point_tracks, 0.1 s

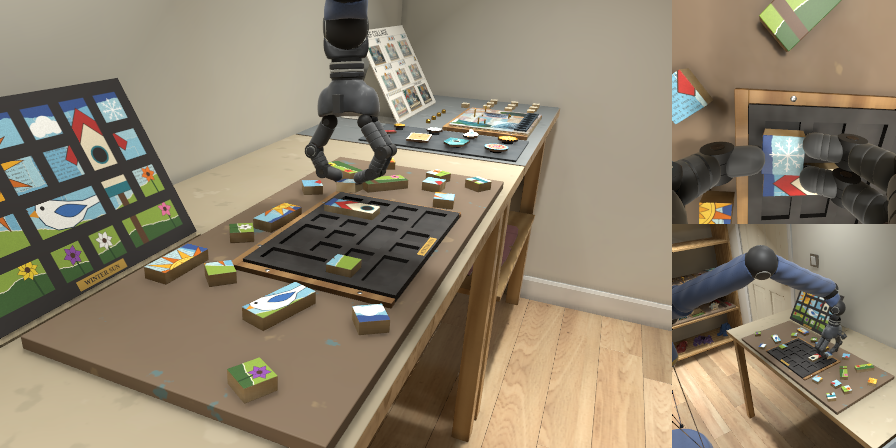R 25 -78 1054, 3 97 22, 91 6 -41, 29, tips 0 -27 159, 15 24 160, -15 24 160. Base. Camera 1190, 3 -93 -38
0: (347.2, 111.7, 1.027)
1: (336.8, 179.3, 1.064)
2: (361.9, 180.2, 1.044)
3: (0.000, -0.027, 0.159)
4: (0.015, 0.024, 0.160)
5: (-0.015, 0.024, 0.160)
base: (0.000, 0.000, 0.000)

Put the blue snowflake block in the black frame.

0: (347.1, 121.1, 1.033)
1: (341.0, 188.3, 1.066)
2: (358.6, 188.8, 1.052)
3: (0.000, -0.022, 0.157)
4: (0.015, 0.021, 0.159)
5: (-0.015, 0.020, 0.159)
